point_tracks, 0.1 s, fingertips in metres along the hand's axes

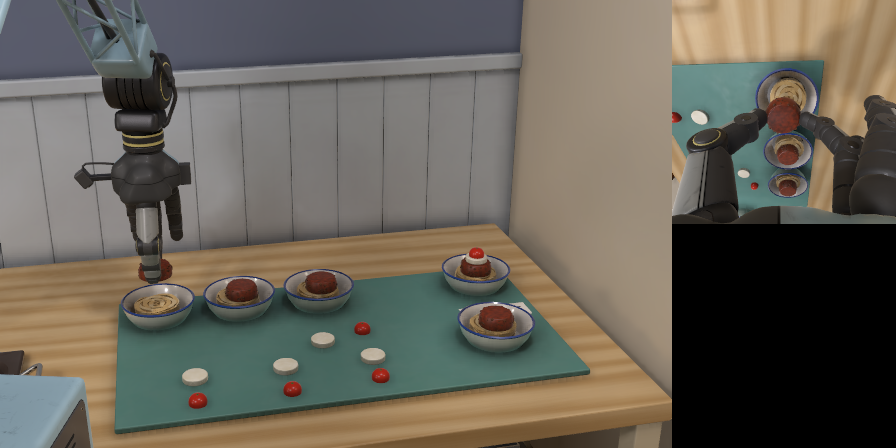R -280 54 1371, 1 93 37, -12 -36 92, 40, tips 0 -34 176, 30 106 171, 0 30 178, -30 106 171. Base. Camera 665, -1 -93 -38
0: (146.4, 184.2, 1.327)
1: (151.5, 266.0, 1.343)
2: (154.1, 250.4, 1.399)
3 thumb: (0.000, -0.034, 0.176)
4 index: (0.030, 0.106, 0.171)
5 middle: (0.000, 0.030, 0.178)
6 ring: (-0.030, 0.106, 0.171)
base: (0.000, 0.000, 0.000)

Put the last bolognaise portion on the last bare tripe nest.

0: (146.3, 183.7, 1.330)
1: (152.0, 263.2, 1.354)
2: (153.9, 251.3, 1.396)
3 thumb: (0.000, -0.029, 0.175)
5 middle: (0.000, 0.024, 0.177)
